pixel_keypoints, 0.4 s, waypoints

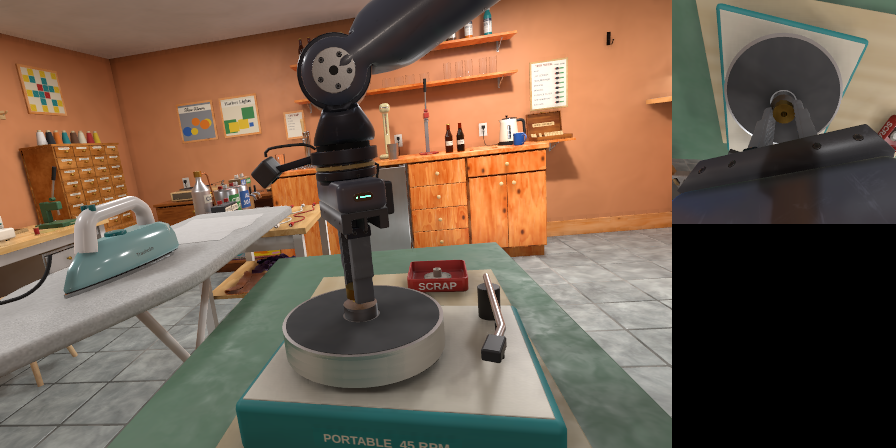R 25 69 444, 12 97 20, -23 -17 96, 29. Base. Camera 303, -12 -97 -20

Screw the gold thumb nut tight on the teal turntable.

R508430497535602487507578509
